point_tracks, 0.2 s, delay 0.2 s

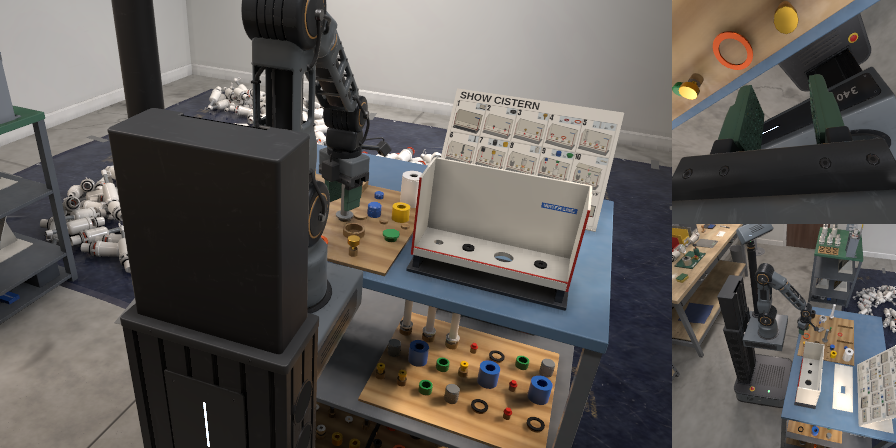R 14 -52 1227, -3 88 48, 69 36 -63, 44. Base. Camera 701, 3 -87 -48
0: (343.5, 143.9, 1.170)
1: (331.3, 193.1, 1.247)
2: (352.4, 203.2, 1.207)
base: (0.000, 0.000, 0.000)

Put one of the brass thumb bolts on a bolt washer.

0: (303.0, 150.2, 1.226)
1: (294.3, 196.1, 1.305)
2: (310.6, 207.1, 1.261)
